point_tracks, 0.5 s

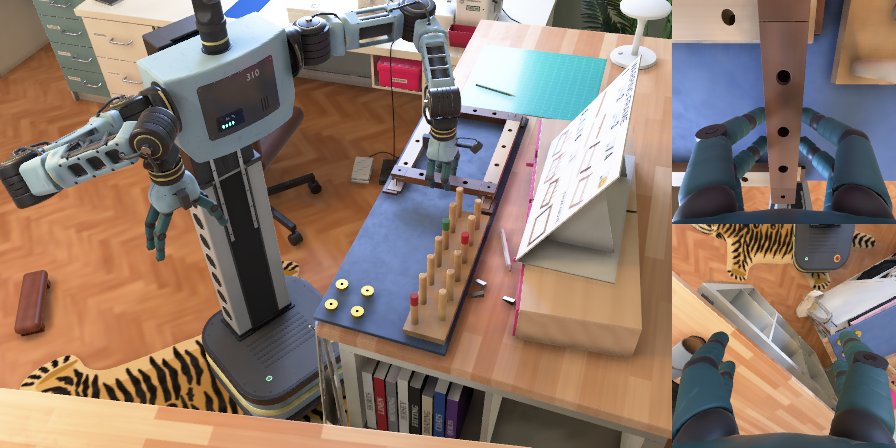R -275 14 1234, 9 72 69, 78 -47 40, 112, tips 19 -66 131, 19 66 131, -19 66 131, -19 -66 131. L 261 -111 1639, 9 72 68, -39 66 -64, 30, tips 19 22 130, 19 -24 131, -19 -23 131, -19 23 131. Base. Camera 2049, -9 -72 -69
0: (169.4, 180.7, 1.152)
1: (154.1, 248.0, 1.208)
2: (216.5, 213.8, 1.261)
3: (0.019, -0.066, 0.131)
4: (0.019, 0.066, 0.131)
5: (-0.019, 0.066, 0.131)
6: (-0.019, -0.066, 0.131)
10: (442.4, 138.1, 1.557)
11: (438.7, 184.1, 1.623)
12: (444.6, 171.6, 1.655)
13: (0.019, 0.022, 0.130)
14: (0.019, -0.024, 0.131)
15: (-0.019, -0.023, 0.131)
16: (-0.019, 0.023, 0.131)
base: (0.000, 0.000, 0.000)

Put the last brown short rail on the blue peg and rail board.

0: (169.2, 180.6, 1.152)
1: (154.0, 247.9, 1.208)
2: (216.4, 213.6, 1.261)
10: (437.7, 141.8, 1.553)
11: (435.2, 185.9, 1.624)
12: (439.4, 177.1, 1.646)
13: (0.019, 0.007, 0.125)
14: (0.019, 0.002, 0.121)
15: (-0.019, 0.003, 0.120)
16: (-0.019, -0.002, 0.121)
